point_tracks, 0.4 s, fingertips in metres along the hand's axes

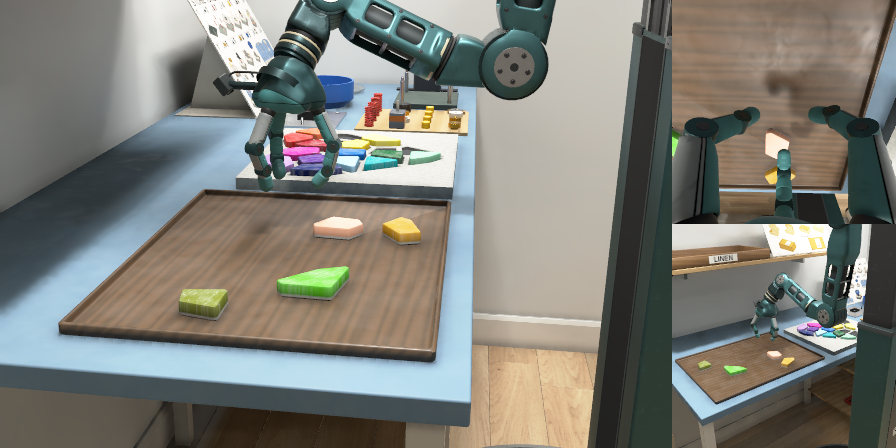R -66 -67 1175, -3 96 30, 65 -21 73, 66, tips 0 -41 153, 36 21 153, -36 21 153. Base. Camera 395, 0 -95 -32
0: (288.2, 86.9, 1.139)
1: (265.0, 179.8, 1.143)
2: (307.9, 169.4, 1.206)
3 thumb: (0.000, -0.041, 0.153)
4 index: (0.036, 0.021, 0.153)
5 middle: (-0.036, 0.021, 0.153)
base: (0.000, 0.000, 0.000)

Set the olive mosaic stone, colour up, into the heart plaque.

0: (252.6, 110.2, 1.008)
1: (231.5, 216.3, 1.009)
2: (275.8, 200.2, 1.078)
5 middle: (-0.036, 0.020, 0.152)
